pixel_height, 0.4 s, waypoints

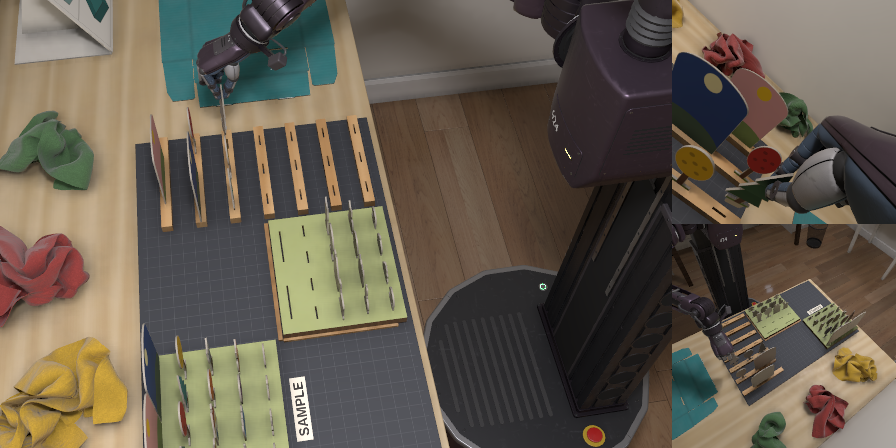R -195 1051 969, -7 100 -1, -99 -7 -14, 0, tips 12 31 105, 15 42 105, 6 37 59, -8 34 53, -18 33 48. Base. Camera 1206, 0 83 56, 100 0 0

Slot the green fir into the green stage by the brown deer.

R219068235500503500500t501509497i501496499m500500499r500501498l501501499 B500500500
